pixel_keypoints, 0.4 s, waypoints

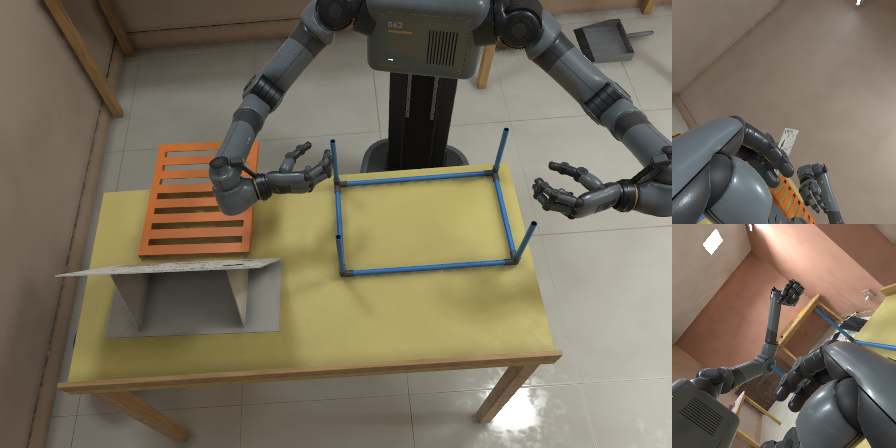R -46 -168 1320, 55 -74 38, 83 45 -34, 39, tips 17 19 124, 26 74 124, 6 75 125, -13 40 66. L 425 -94 1130, -77 -53 36, 63 -69 36, 40, tips 17 -19 124, 26 -75 125, 6 -75 125, -13 -40 66. Base. Camera 2051, -6 -50 -86

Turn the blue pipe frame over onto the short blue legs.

R461452520480391519498404521t500500500i500500500r500501499 L760575578716513575702538579t500500500i500500500r500500500 B500500500
